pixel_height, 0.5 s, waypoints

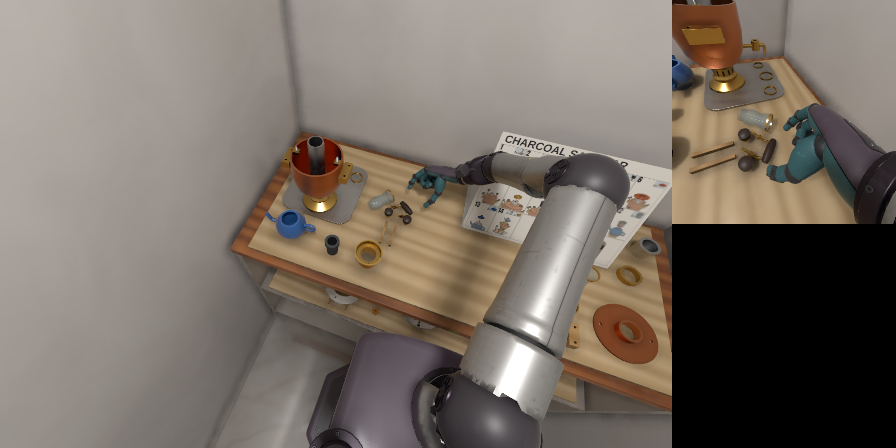R 254 773 566, -44 86 -26, -50 0 87, 43, tips 15 7 124, 15 86 125, 6 43 74, -10 40 66, -22 39 60. Base. Camera 858, 0 86 51, 100 0 0

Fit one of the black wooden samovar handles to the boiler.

R407206026500500499501t500500500i500500500m500500500r500500499l501500500 B500500500
